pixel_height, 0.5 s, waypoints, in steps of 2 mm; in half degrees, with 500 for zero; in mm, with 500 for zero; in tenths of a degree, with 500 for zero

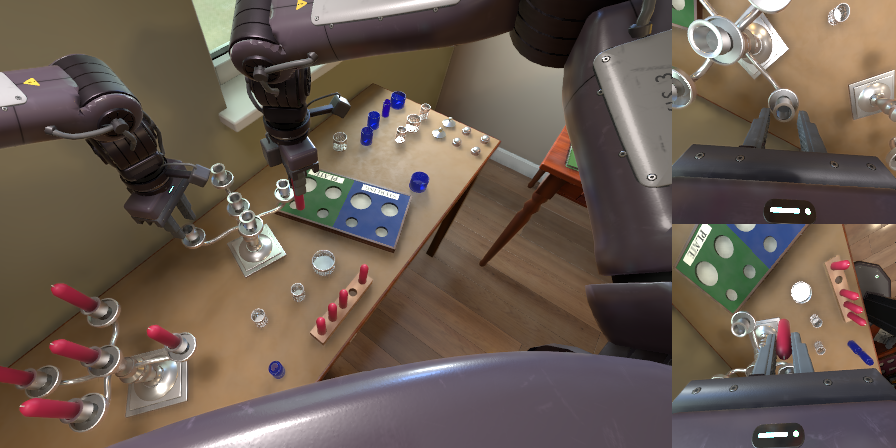R -72 449 388, 0 100 -1, 47 -1 -88, 17. L -294 505 337, 0 100 -1, -18 -1 -98, 34. Base. Camera 1498, 0 83 55, 100 0 0

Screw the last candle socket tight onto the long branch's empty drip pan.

R266152535501500500483 L182222497500500500500 B500500500
